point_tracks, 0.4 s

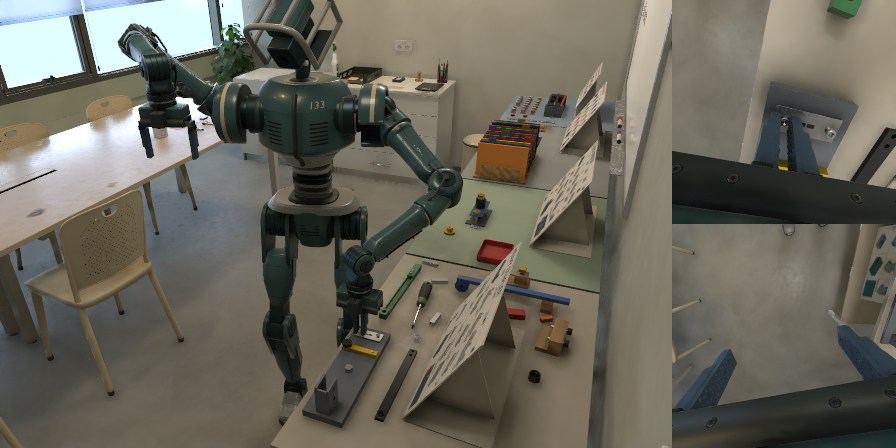R -407 -176 1320, 3 89 46, 98 5 -17, 110. L 63 274 1388, 3 89 46, 92 15 -37, 9. Base. Camera 925, -3 -89 -46
0: (162.4, 104.6, 1.264)
1: (147.2, 151.6, 1.331)
2: (195.9, 153.1, 1.308)
10: (358.5, 289.7, 1.333)
11: (364.4, 329.3, 1.382)
12: (353.8, 326.7, 1.393)
base: (0.000, 0.000, 0.000)

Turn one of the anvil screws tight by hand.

0: (162.4, 104.5, 1.264)
1: (147.2, 151.6, 1.331)
2: (195.9, 153.0, 1.309)
10: (358.3, 289.5, 1.334)
11: (365.6, 330.7, 1.377)
12: (353.1, 324.6, 1.402)
